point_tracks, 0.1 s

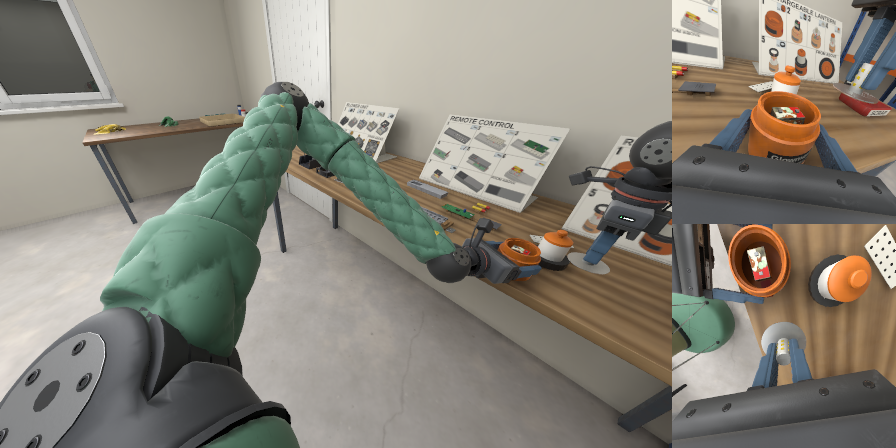R 519 61 474, 0 84 55, 77 -35 53, 17. L 440 81 579, 95 -1 31, 27 52 -81, 83. Base. Camera 426, -1 -84 -54
0: (634.7, 199.9, 0.409)
1: (591.8, 257.1, 0.465)
2: (595.2, 249.4, 0.484)
10: (477.6, 258.9, 0.541)
11: (535.1, 270.4, 0.537)
12: (497.3, 243.7, 0.621)
base: (0.000, 0.000, 0.000)

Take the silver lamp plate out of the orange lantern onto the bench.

0: (627.7, 222.9, 0.426)
1: (588.5, 273.8, 0.485)
2: (590.3, 269.4, 0.496)
10: (477.6, 258.9, 0.542)
11: (533.1, 269.0, 0.541)
12: (498.9, 244.9, 0.617)
